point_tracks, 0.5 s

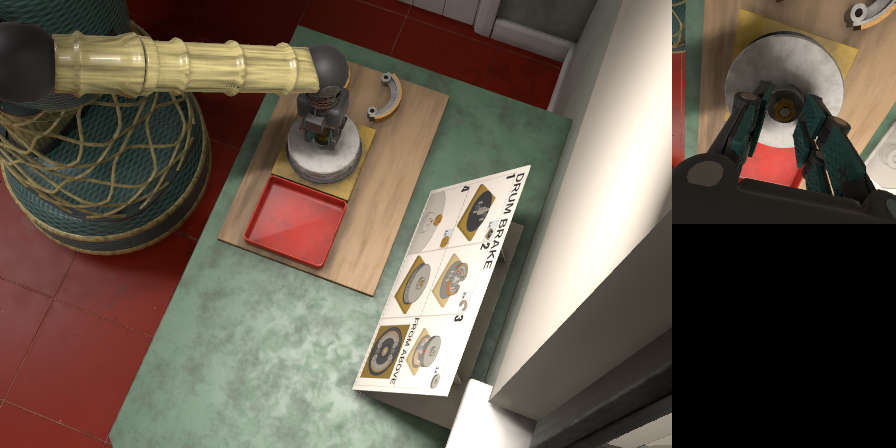R -23 -174 1801, -1 33 94, 93 34 -11, 34. Camera 1766, 1 -34 -94
0: (322.1, 100.6, 1.688)
1: (309.1, 125.0, 1.804)
2: (335.9, 134.5, 1.798)

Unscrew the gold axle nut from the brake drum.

0: (321.8, 101.9, 1.694)
1: (317.4, 129.3, 1.808)
2: (327.4, 132.8, 1.806)
